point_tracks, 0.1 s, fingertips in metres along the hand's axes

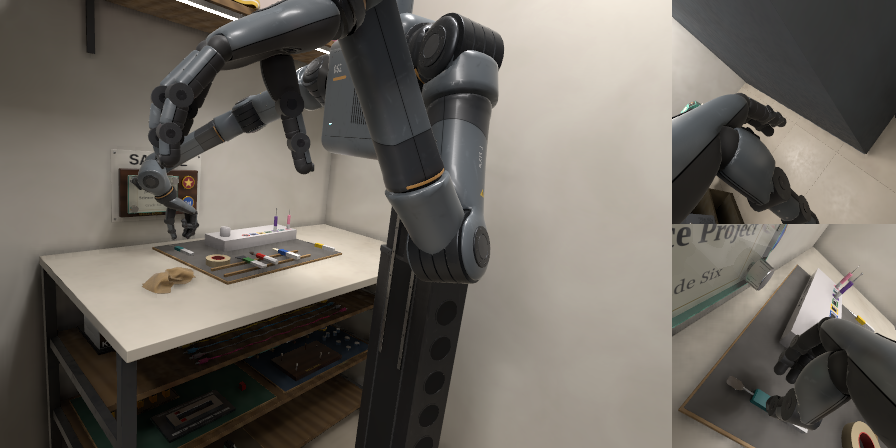R -509 33 1275, -11 97 21, 61 -10 78, 25, tips 17 26 123, 25 67 124, 6 68 125, -13 40 67. L -83 -61 341, -11 97 20, 89 1 46, 96, tips 17 13 122, 29 -106 123, 6 -107 125, -18 -107 121. Base. Camera 402, 11 -97 -20
0: (180.3, 196.9, 1.250)
1: (172.9, 233.9, 1.257)
2: (185.7, 232.2, 1.293)
3 thumb: (0.017, 0.026, 0.123)
4 index: (0.025, 0.067, 0.124)
5 middle: (0.006, 0.068, 0.125)
6 ring: (-0.013, 0.040, 0.067)
10: (249.2, 5.0, 0.317)
11: (301.4, 159.3, 0.368)
12: (168.0, 147.3, 0.314)
13 thumb: (0.017, 0.013, 0.122)
14 index: (0.029, -0.106, 0.123)
15 middle: (0.006, -0.107, 0.125)
16 ring: (-0.018, -0.107, 0.121)
base: (0.000, 0.000, 0.000)

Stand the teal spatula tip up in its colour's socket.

0: (179.0, 202.9, 1.250)
1: (171.6, 239.8, 1.257)
2: (184.3, 238.0, 1.293)
5 middle: (0.006, 0.067, 0.125)
10: (249.1, 5.0, 0.317)
11: (301.3, 159.4, 0.367)
12: (167.8, 147.5, 0.314)
14 index: (0.029, -0.106, 0.124)
